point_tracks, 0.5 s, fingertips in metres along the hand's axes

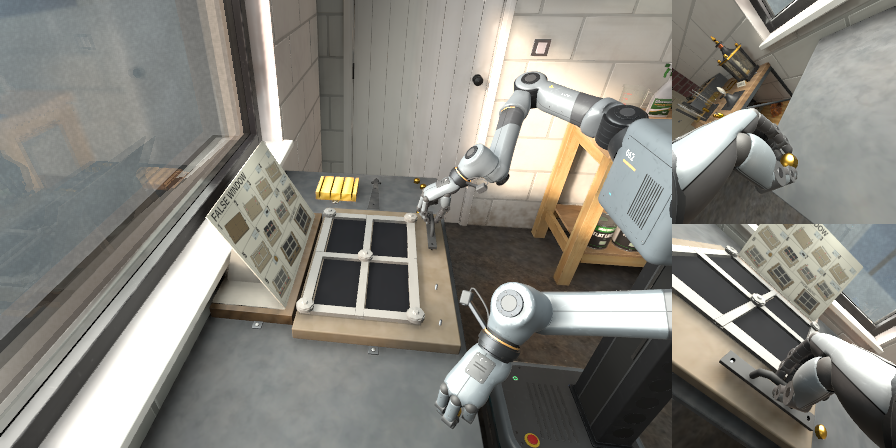R 293 -16 1177, 0 82 58, -100 -5 7, 7, tips 17 35 123, 25 59 124, 6 58 124, -14 42 56. L 211 327 688, 1 82 57, 74 -39 55, 18, tips 17 -28 124, 25 -63 125, 6 -61 125, -14 -43 56. Base. Camera 718, -1 -82 -57
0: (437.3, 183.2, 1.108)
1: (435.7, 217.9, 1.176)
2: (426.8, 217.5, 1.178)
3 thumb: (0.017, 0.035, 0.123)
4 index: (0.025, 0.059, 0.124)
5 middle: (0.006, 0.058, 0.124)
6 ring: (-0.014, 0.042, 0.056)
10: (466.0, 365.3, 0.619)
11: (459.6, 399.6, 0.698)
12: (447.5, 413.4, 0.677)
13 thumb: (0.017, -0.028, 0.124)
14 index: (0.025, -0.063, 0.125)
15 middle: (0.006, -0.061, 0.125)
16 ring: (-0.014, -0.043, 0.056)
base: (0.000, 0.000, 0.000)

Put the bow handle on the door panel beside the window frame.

0: (437.0, 187.8, 1.116)
1: (434.3, 222.0, 1.185)
2: (427.7, 221.7, 1.186)
3 thumb: (0.018, 0.047, 0.120)
4 index: (0.025, 0.053, 0.122)
5 middle: (0.006, 0.051, 0.121)
6 ring: (-0.013, 0.042, 0.056)
10: (466.3, 364.8, 0.619)
11: (457.5, 401.8, 0.694)
12: (450.2, 410.2, 0.681)
13 thumb: (0.019, -0.037, 0.122)
14 index: (0.024, -0.055, 0.123)
15 middle: (0.006, -0.058, 0.124)
16 ring: (-0.013, -0.042, 0.056)
